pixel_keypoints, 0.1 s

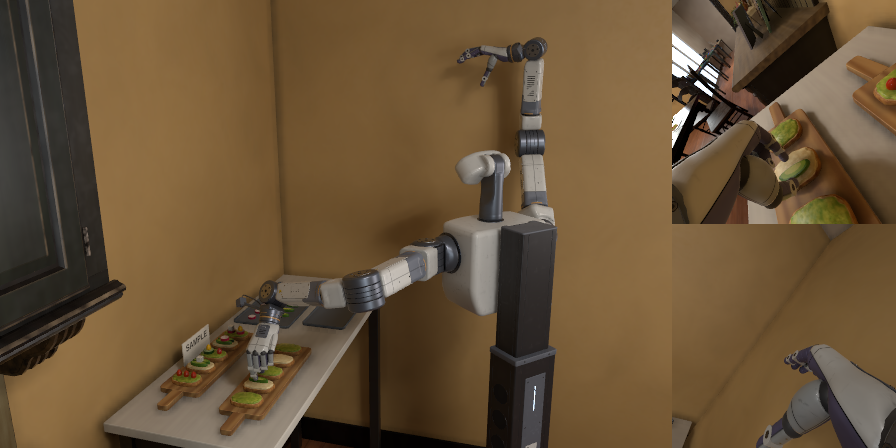R 479 -537 2042, -58 63 52, -62 -75 21, 96, tips 15 -12 123, 21 106 124, 4 106 125, -13 107 122, -28 104 102. L -217 417 1628, 2 97 25, 29 -24 92, 14, tips 15 -27 124, 16 -67 125, 7 -44 73, -10 -41 65, -21 -39 59. Base. Camera 871, -2 -97 -25

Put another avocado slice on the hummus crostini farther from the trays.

R658232500 L420645507427697512419709501t500517500i500483500m500500501r500501501l500500500 B500500500
